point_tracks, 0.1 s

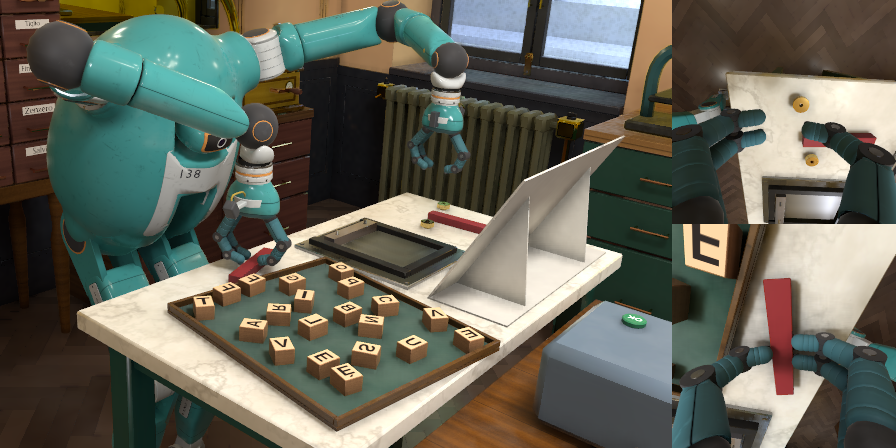R -142 66 1280, -6 94 34, -94 -17 30, 18, tips 0 -20 129, 12 15 130, -12 15 130. L 216 -114 1636, -7 93 35, 78 27 -57, 35, tips 0 26 130, 12 -26 131, -12 -26 131. Base. Camera 523, 6 -94 -34
0: (252.4, 194.4, 1.240)
1: (260.9, 264.6, 1.275)
2: (240.2, 260.3, 1.286)
3: (0.000, -0.020, 0.129)
4: (0.012, 0.015, 0.130)
5: (-0.012, 0.015, 0.130)
10: (442.4, 114.6, 1.594)
11: (447.0, 172.8, 1.621)
12: (425.0, 166.9, 1.652)
13: (0.000, 0.026, 0.130)
14: (0.012, -0.026, 0.131)
15: (-0.012, -0.026, 0.131)
base: (0.000, 0.000, 0.000)

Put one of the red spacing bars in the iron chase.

0: (252.5, 193.9, 1.239)
1: (256.6, 263.3, 1.277)
2: (244.6, 260.8, 1.283)
3: (0.000, -0.016, 0.127)
4: (0.012, 0.013, 0.129)
5: (-0.012, 0.013, 0.129)
10: (442.4, 114.6, 1.594)
11: (447.0, 172.8, 1.620)
12: (425.0, 166.8, 1.652)
13: (0.000, 0.027, 0.130)
